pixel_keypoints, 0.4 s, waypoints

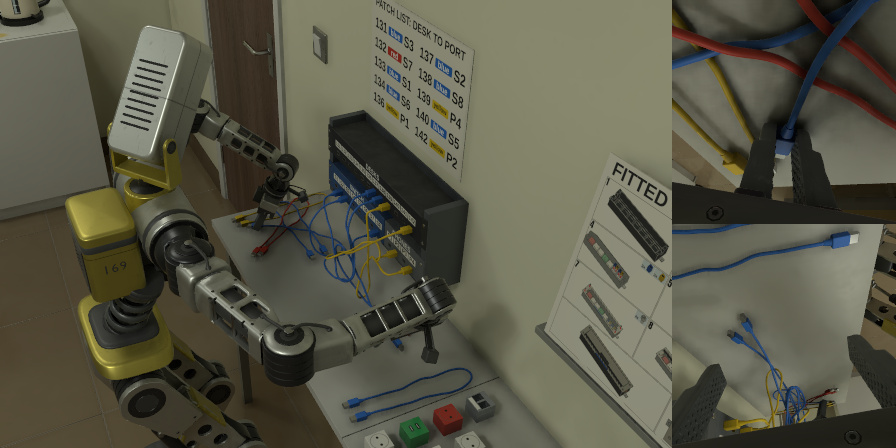R 130 220 1533, -22 42 88, -90 25 -35, 100. L -221 0 2148, -42 73 55, -7 57 -82, 14. Base. Camera 1245, 0 -82 -57

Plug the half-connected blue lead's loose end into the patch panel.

R582633500 L437445496421496500422489494 B500500500
